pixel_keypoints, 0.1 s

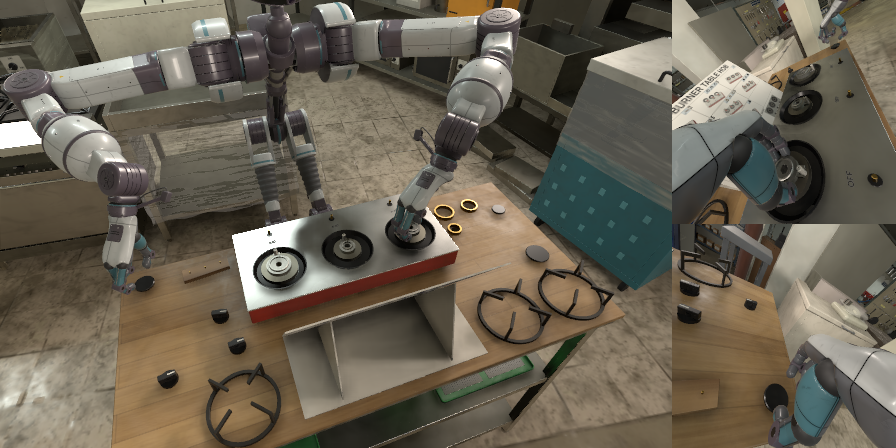R -500 136 993, 2 72 69, -19 68 -71, 32, tips 24 22 136, 24 94 137, 8 54 93. L 195 4 1010, 2 72 69, 65 -53 54, 42, tips 21 -27 153, 33 -90 154, 9 -89 154. Base. Camera 817, -2 -71 -70

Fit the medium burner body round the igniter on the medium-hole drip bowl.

R285530500310565503297592497t500500500i500500500m500500500 L579447502578494498569509505t500497500i500502500m500502499 B500500500
